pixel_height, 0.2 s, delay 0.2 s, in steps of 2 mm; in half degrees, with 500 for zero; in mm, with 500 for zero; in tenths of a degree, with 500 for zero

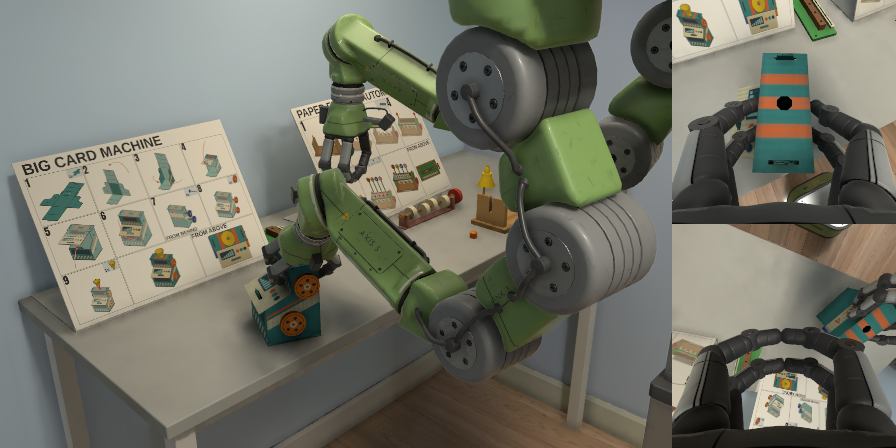R 7 402 1228, -5 100 2, -45 -1 -89, 0, tips 18 -9 130, 18 4 130, -18 7 130, -18 -7 130. L -79 508 1085, -23 71 66, 94 0 33, 53, tips 18 35 146, 18 -34 146, -18 -34 146, -18 34 146. Base. Camera 1426, -1 37 93, 100 3 0

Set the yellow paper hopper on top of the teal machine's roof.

R344180512t500502500i500498498m500497499r500501499 L297265460500500500513t500506500i500494500m500494500r500506500 B500500500
